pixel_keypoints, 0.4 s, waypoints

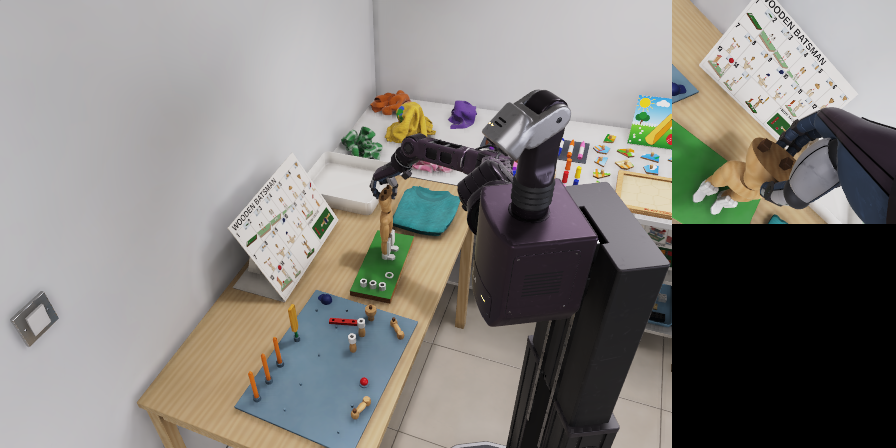R 148 -87 1779, 11 77 63, -93 -13 33, 32, tips 13 15 104, 20 60 105, 5 60 105, -8 36 47, -18 35 42. Base. Camera 1335, -8 -77 -63

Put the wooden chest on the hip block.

R545407500553457501541455498t501522494i499489497m500490497r500501499l501499501 B500500500
